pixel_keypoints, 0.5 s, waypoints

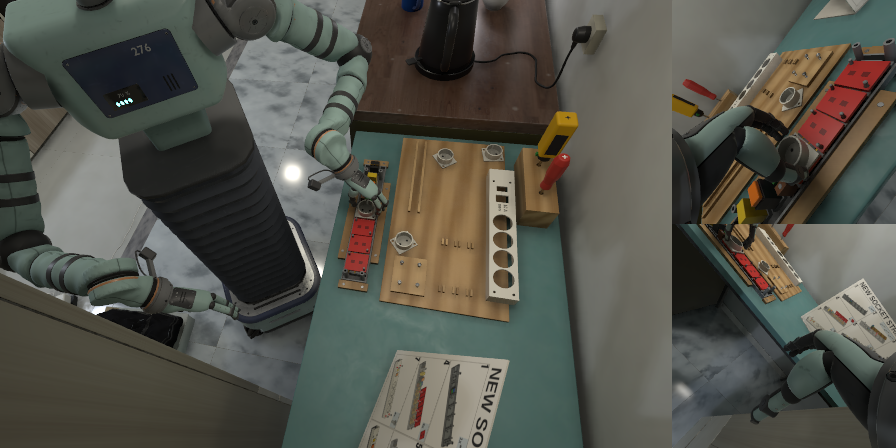R -254 177 750, 10 50 86, 99 4 -13, 81, tips 13 -10 103, 18 89 104, 3 90 105. L 76 -42 915, 9 52 85, -91 -30 28, 51, tips 13 -7 105, 18 -71 105, 3 -71 105. Base. Camera 819, -9 -50 -86

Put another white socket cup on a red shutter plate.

R350597500t500500500 L560398492542442492573451494t500500500i500499500m501499500 B500500500
